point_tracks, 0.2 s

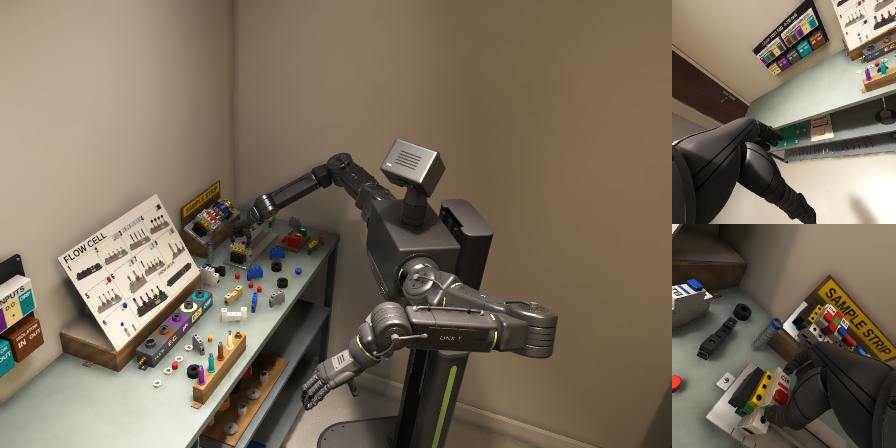R -350 72 2071, -8 87 49, -93 -24 27, 25, tips 12 13 104, 14 64 105, 5 37 53, -9 36 47, -19 35 42. L -10 336 1112, -8 86 50, 97 -4 22, 81, tips 13 10 103, 18 -89 104, 3 -90 105, -11 -90 102, -24 -88 86. Base. Camera 1193, 8 -87 -49
0: (239.4, 214.1, 2.012)
1: (245.0, 244.3, 2.065)
2: (234.0, 241.1, 2.077)
3: (0.012, 0.013, 0.104)
4: (0.014, 0.064, 0.105)
5: (0.005, 0.037, 0.053)
6: (-0.009, 0.036, 0.047)
7: (-0.019, 0.035, 0.042)
10: (334.5, 347.8, 1.052)
11: (354.4, 391.3, 1.123)
12: (304.5, 396.6, 1.101)
13: (0.013, 0.010, 0.103)
14: (0.018, -0.089, 0.104)
15: (0.003, -0.090, 0.105)
16: (-0.011, -0.090, 0.102)
17: (-0.024, -0.088, 0.086)
base: (0.000, 0.000, 0.000)

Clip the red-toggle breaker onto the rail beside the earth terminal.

0: (239.5, 214.3, 2.012)
1: (243.2, 243.9, 2.068)
2: (235.9, 241.8, 2.076)
3: (0.013, 0.028, 0.101)
4: (0.015, 0.051, 0.102)
10: (334.8, 348.1, 1.052)
11: (354.5, 391.5, 1.123)
12: (304.6, 396.8, 1.101)
